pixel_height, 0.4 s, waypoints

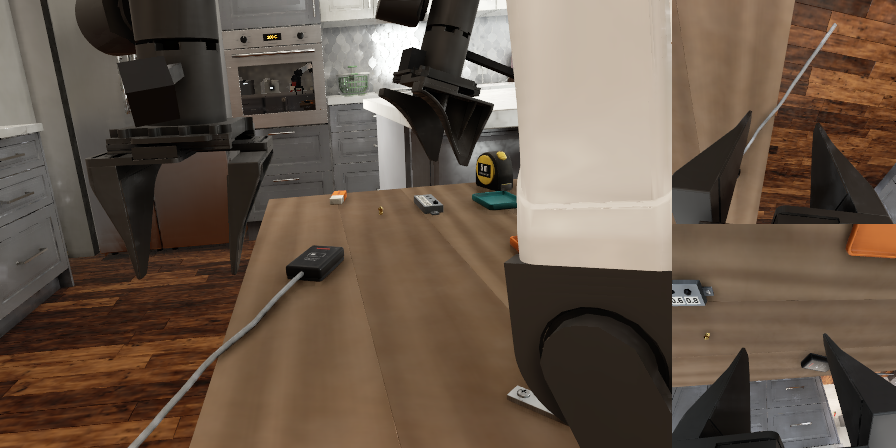R 142 103 662, -29 95 -14, 31 -5 -95, 75. L -112 111 330, -3 100 0, -100 -3 -3, 62. Camera 207, -2 27 96, 100 7 0

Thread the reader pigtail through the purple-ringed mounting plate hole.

R469163098497473511500 L186281072501530501497
